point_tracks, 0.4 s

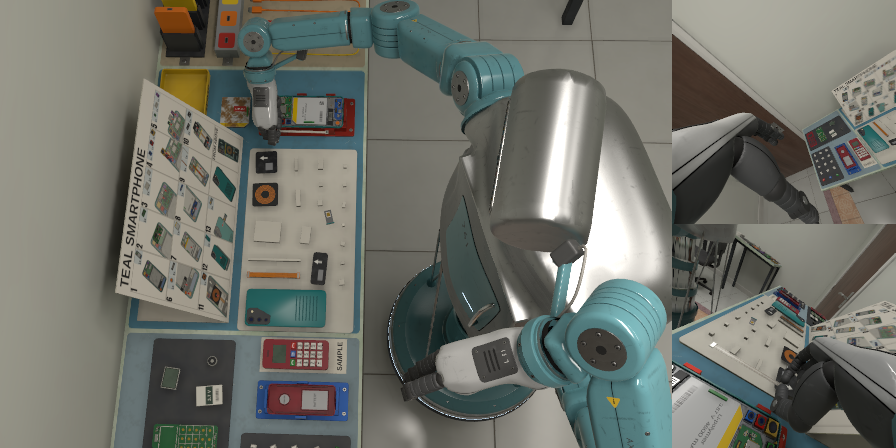R -126 -198 1570, 16 39 90, -13 92 -38, 0, tips 17 37 106, 19 55 108, 7 45 64. L 140 161 798, 4 31 95, 97 -24 4, 96, tips 15 12 123, 21 -106 124, 4 -106 125. Base. Camera 2296, -4 -32 -95
0: (262.9, 101.8, 1.461)
1: (277.7, 127.9, 1.574)
2: (276.2, 135.9, 1.566)
3: (0.017, 0.037, 0.106)
4: (0.019, 0.055, 0.108)
5: (0.007, 0.045, 0.064)
10: (477.9, 353.3, 0.684)
11: (511.8, 355.7, 0.801)
12: (410.8, 381.6, 0.796)
13: (0.015, 0.012, 0.123)
14: (0.021, -0.106, 0.124)
15: (0.004, -0.106, 0.125)
base: (0.000, 0.000, 0.000)

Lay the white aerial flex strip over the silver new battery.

0: (271.8, 72.4, 1.492)
1: (285.8, 99.9, 1.604)
2: (284.4, 107.6, 1.597)
3: (0.018, 0.041, 0.104)
4: (0.019, 0.052, 0.106)
10: (478.1, 353.2, 0.684)
11: (512.0, 355.7, 0.801)
12: (411.1, 381.6, 0.796)
